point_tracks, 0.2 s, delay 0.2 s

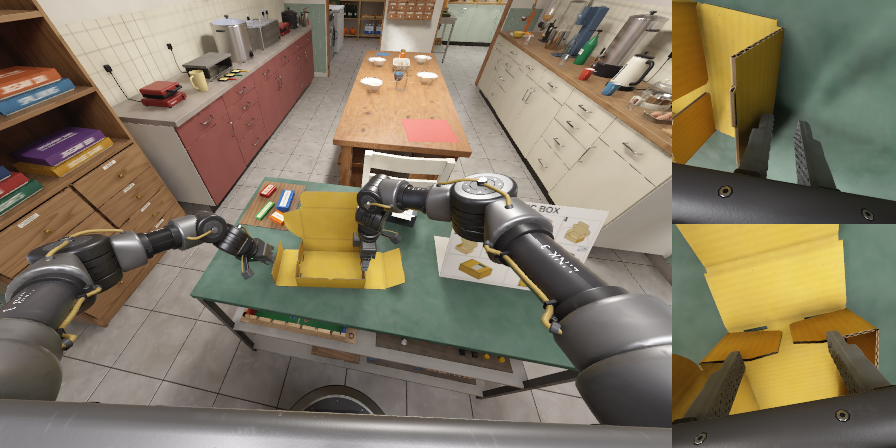R 96 113 797, -2 66 75, -2 75 -66, 78. L -236 135 835, 30 44 85, -95 11 29, 21. Base. Head 2 49. Camera 753, 0 -66 -75
0: (367.1, 234.1, 0.707)
1: (362.0, 244.1, 0.830)
2: (363.6, 268.1, 0.765)
10: (249.3, 249.0, 0.733)
11: (264.9, 260.6, 0.840)
12: (274.8, 259.9, 0.829)
base: (0.000, 0.000, 0.000)
head: (0.034, 0.847)

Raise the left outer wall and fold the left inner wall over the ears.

0: (366.9, 235.7, 0.715)
1: (362.0, 245.7, 0.838)
2: (363.6, 269.6, 0.772)
10: (263.1, 241.2, 0.699)
11: (270.1, 254.4, 0.810)
12: (286.8, 254.0, 0.799)
